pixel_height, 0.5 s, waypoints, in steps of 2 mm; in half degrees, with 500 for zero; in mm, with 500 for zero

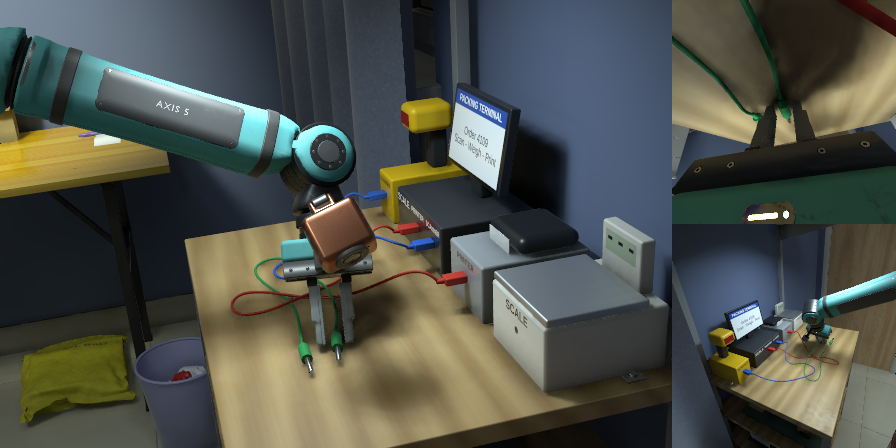R -45 502 904, 3 85 -52, 100 0 6, 23. Camera 1338, -3 37 93, 100 9 0

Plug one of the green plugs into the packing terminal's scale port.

R334322426500500500477
